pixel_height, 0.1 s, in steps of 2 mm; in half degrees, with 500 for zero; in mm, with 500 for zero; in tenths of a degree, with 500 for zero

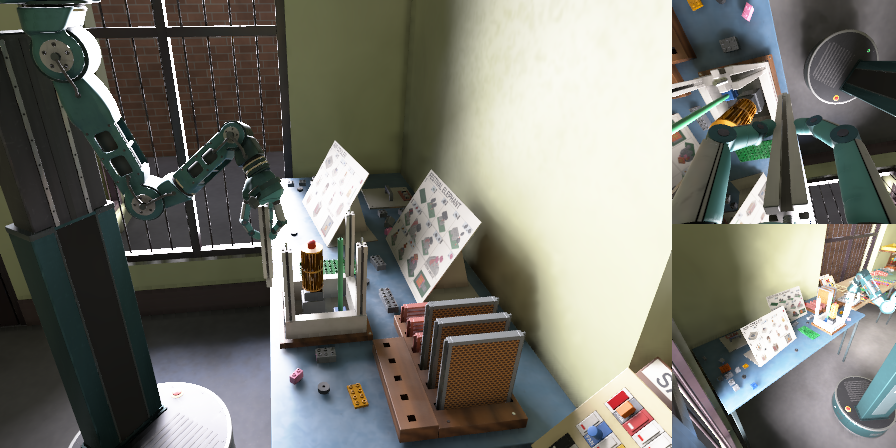R -175 522 1007, 0 100 1, -82 -1 57, 20, tips 0 -19 151, 18 10 151, -14 8 151. Base. Camera 1565, 0 44 90, 100 1 0

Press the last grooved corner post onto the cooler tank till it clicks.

R273227515501499500485t501522488i472478476m520491487 B500500500
